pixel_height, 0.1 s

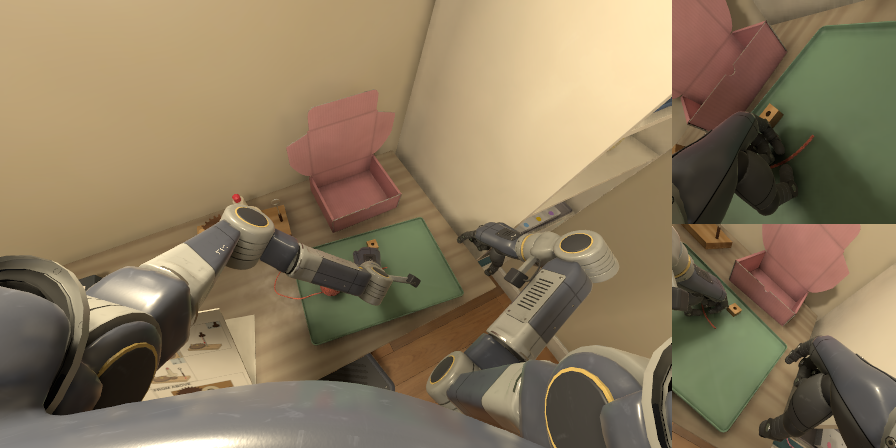R 345 623 268, 0 100 0, -49 0 87, 57, tips 15 -3 124, 15 96 126, 6 43 74, -10 40 66, -21 39 60. L 105 797 293, 0 100 0, -5 0 -100, 6, tips 18 -32 106, 18 -62 107, 7 -43 74, -10 -40 66, -22 -39 60. Base. Head 6 60. Camera 797, 0 87 50, 100 0 0

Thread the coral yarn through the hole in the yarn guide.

R473254175500500500501t500500500i500500500m500501499r500500500l500500500 L369269000500500500494t500495500i500504501m500499500r500500499l500500500 B500500500 E500500
